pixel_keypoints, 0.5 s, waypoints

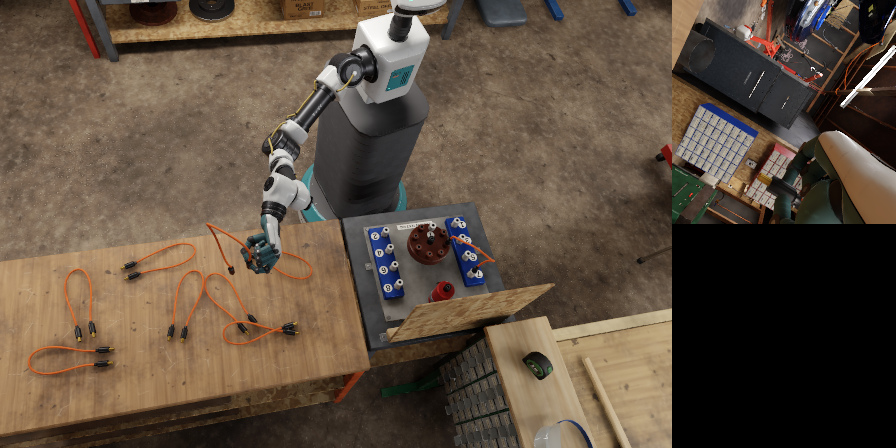R -230 106 1273, -76 62 -22, 65 71 -27, 2, tips 18 35 106, 18 59 108, 6 45 62, -10 43 56, -22 42 51. Base. Camera 2387, 10 -45 -89

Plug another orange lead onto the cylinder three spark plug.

R497447459459487457462493459t503527481i508468471m500499501r500499500l501500501 B500500500
